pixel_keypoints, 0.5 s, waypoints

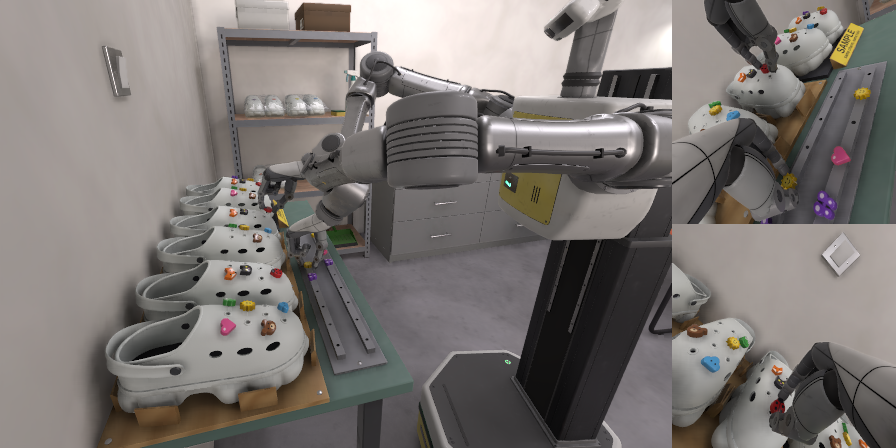R -182 -48 901, -43 81 40, -89 -30 -35, 9, tips 16 32 134, 17 66 136, 7 48 68, -11 47 60. L -71 95 836, 0 92 39, 94 13 -31, 9, tips 15 -32 134, 16 -68 136, 7 -47 80, -11 -44 71. Camera 430, -1 -92 -39

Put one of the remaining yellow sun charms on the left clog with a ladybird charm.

R448414500436474498429471502t501512497i501489497m500499501r500500500 L466454460468528451461526447t501487497i502514497m500500494r500500494
